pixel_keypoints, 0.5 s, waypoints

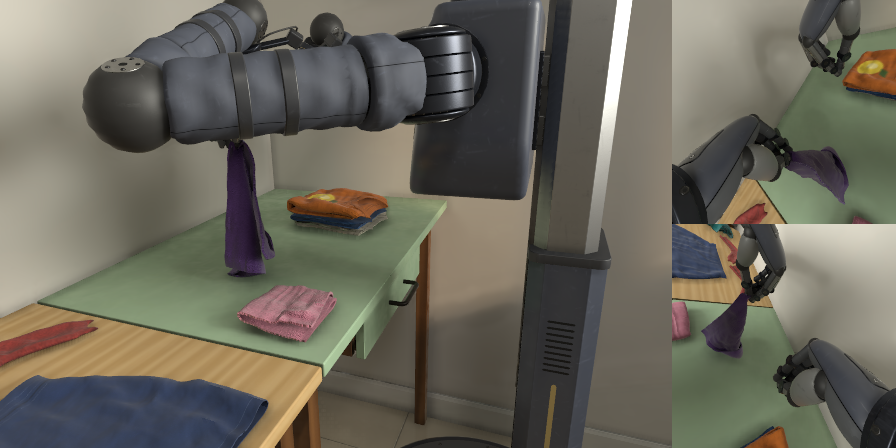R -107 -209 1050, 4 95 31, -95 13 -28, 0, tips 13 44 122, 23 51 125, 3 51 125, -12 51 122, -27 53 110. L -183 -153 887, 4 95 31, 59 23 -78, 0, tips 15 -48 121, 21 -59 126, 3 -53 124, -12 -49 122, -28 -51 109. Base. Camera 1201, -4 -95 -31

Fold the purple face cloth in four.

R449271514460356515446357512t500483502i500515502m500513501r499514501l498514500 L389273524398374523394373522t506471481i498526488m502509495r500498500l500498500 B500500500
